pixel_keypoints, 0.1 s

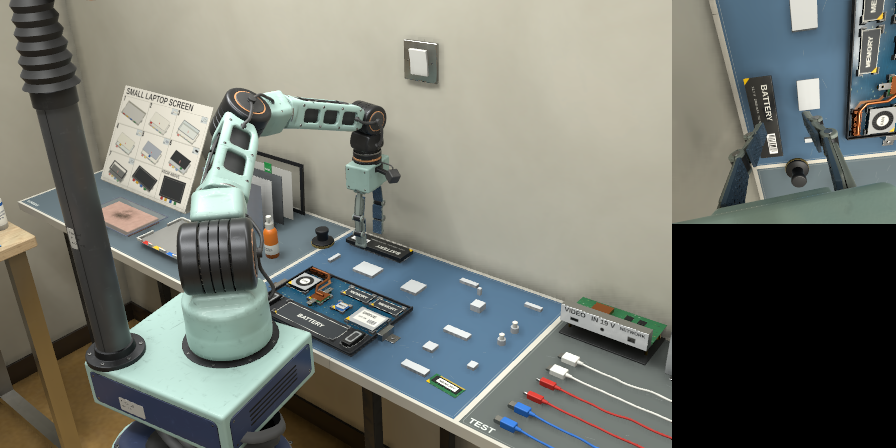R 79 18 1729, 5 89 46, -55 41 -73, 64. Base. Camera 1655, -6 -89 -45

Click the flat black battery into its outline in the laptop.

R536439512548497510527517514 B500500500
